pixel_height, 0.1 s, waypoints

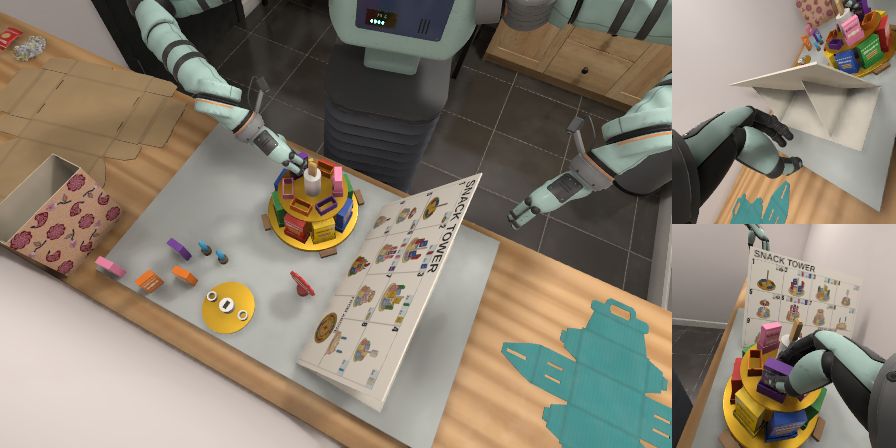R -51 666 468, 46 85 25, 54 -5 -84, 11, tips 13 28 104, 20 52 105, 5 52 105. L 367 585 303, 0 100 0, 84 0 55, 25, tips 12 -21 104, 20 -58 105, 5 -58 105. Base. Camera 825, 4 90 43, 100 -4 0

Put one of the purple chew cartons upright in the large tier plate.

R297159160500500498489t500505499i500497500m500497499 L523215240500500500501t500501500i500500500m500500500 B500500500
